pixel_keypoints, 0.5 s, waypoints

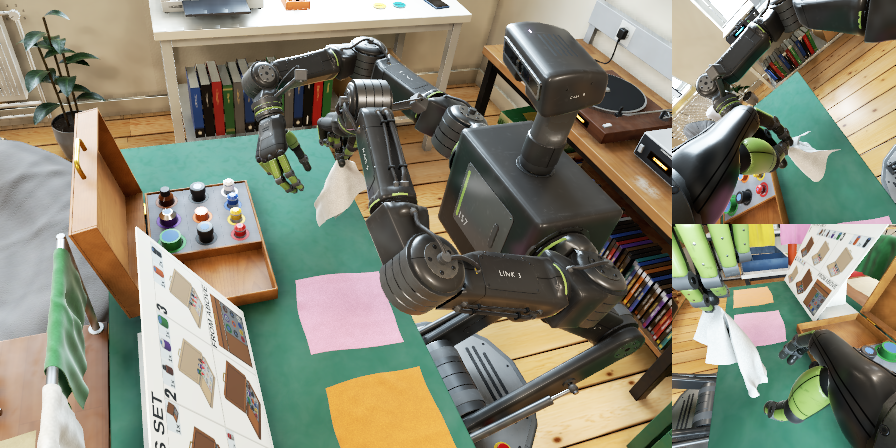R -74 -103 1161, 52 73 44, -25 63 -74, 62, tips 15 8 125, 24 85 125, 6 85 126, -10 40 66, -21 39 60. L 18 -124 1055, -7 72 69, 30 68 -67, 0, tips 17 -60 117, 24 -64 124, 5 -39 119, -10 -43 56, -22 -42 51. Base. Camera 1635, 8 -72 -69

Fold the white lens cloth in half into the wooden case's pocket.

R435366515478412504463447503t500500500i500500500m500500500r500499499l500500500 L514324500510409498507398502t501489493i498512496m500502498r500500500l500500500 B500500500
